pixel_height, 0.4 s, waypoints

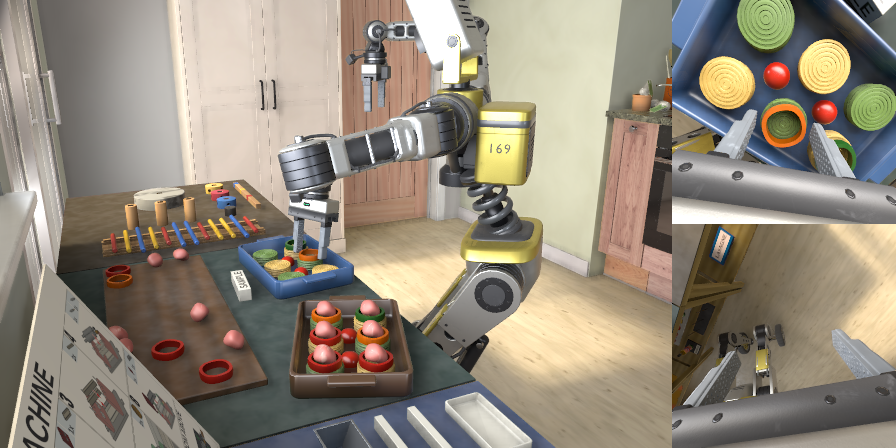R 112 191 1762, 0 100 0, 38 0 92, 110. L -68 456 1243, -11 98 -14, -77 0 64, 64. Base. Camera 502, -1 30 95, 100 2 0

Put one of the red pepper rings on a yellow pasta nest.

L306242071501501499500 B500500500
